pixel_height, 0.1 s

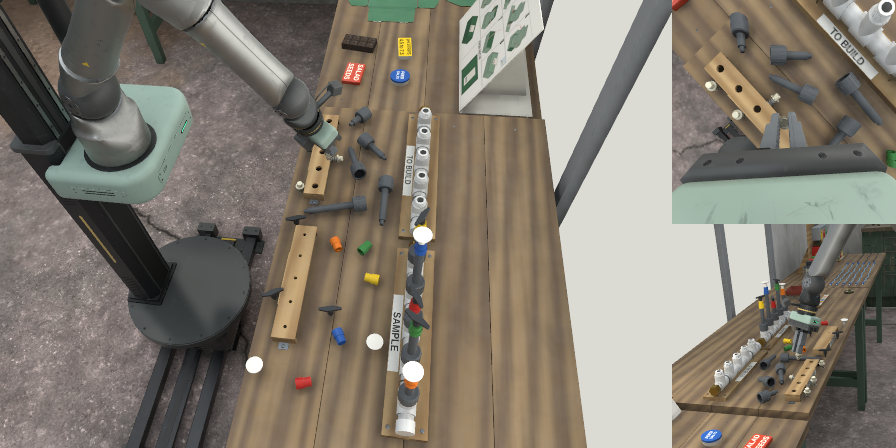R -61 865 833, 28 92 28, 69 1 -72, 11. Camera 959, -4 81 58, 100 5 0

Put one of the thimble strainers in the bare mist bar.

R348140115499519501489
